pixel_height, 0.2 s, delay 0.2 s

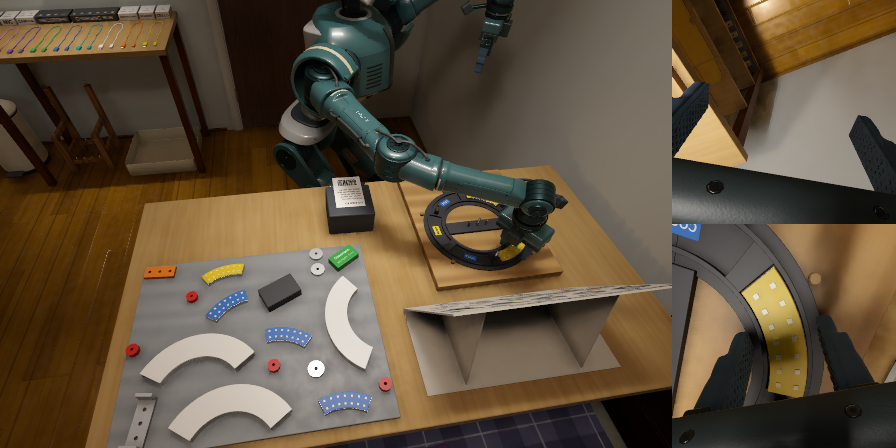R 455 746 569, 18 97 14, 63 -1 -78, 50. L 442 526 1100, 0 100 0, 44 0 90, 110. Base. Camera 792, 1 76 65, 100 -1 0

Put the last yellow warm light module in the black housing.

R516244057500500500500 B500500500
